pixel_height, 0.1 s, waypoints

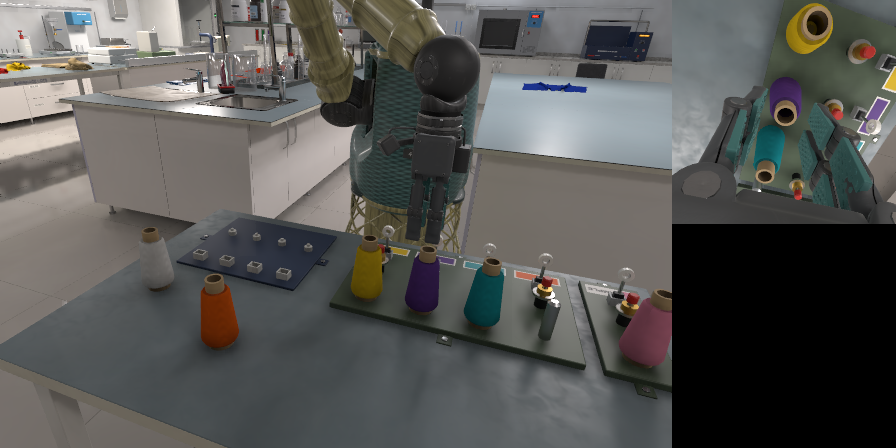R 151 278 596, 0 100 -1, 34 1 94, 44. Camera 455, 1 43 90, 100 -3 0

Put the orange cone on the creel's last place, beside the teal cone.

R402212198501499500500
